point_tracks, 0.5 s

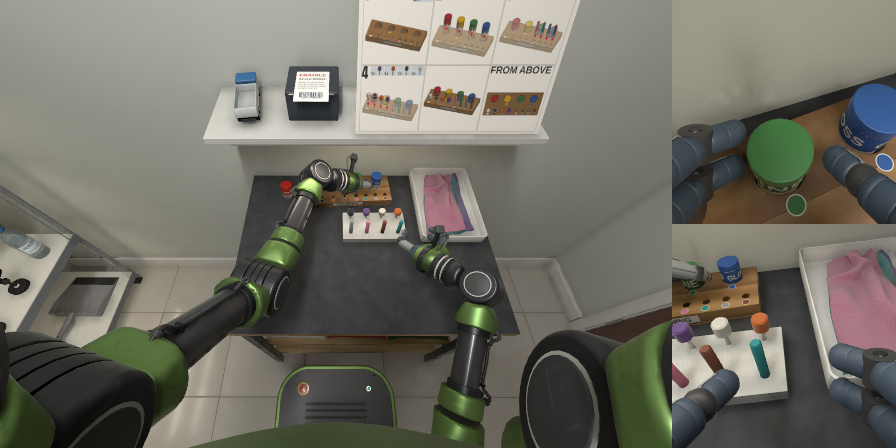R 224 28 760, 2 -44 90, 100 3 -1, 54, tips 0 -36 146, 12 35 146, -12 35 146. L 72 -157 969, 29 -23 93, 91 36 -19, 46, tips 0 32 146, 12 -31 147, -12 -31 147. Base. Head 0 57. Camera 787, 0 -54 -84
0: (430.2, 257.4, 0.653)
1: (403.9, 232.8, 0.761)
2: (431.2, 233.6, 0.760)
3: (0.000, -0.036, 0.146)
4: (0.012, 0.035, 0.146)
5: (-0.012, 0.035, 0.146)
10: (347.2, 180.7, 0.857)
11: (364.6, 180.9, 0.962)
12: (346.9, 174.6, 0.975)
13: (0.000, 0.032, 0.146)
14: (0.012, -0.031, 0.147)
15: (-0.012, -0.031, 0.147)
base: (0.000, 0.000, 0.000)
head: (-0.001, 1.000)

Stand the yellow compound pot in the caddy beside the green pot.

0: (430.1, 257.4, 0.653)
1: (403.8, 232.8, 0.761)
2: (431.2, 233.6, 0.760)
10: (344.3, 180.2, 0.819)
11: (362.9, 180.5, 0.925)
12: (343.9, 173.8, 0.938)
13: (0.000, 0.034, 0.146)
14: (0.012, -0.033, 0.147)
15: (-0.012, -0.033, 0.147)
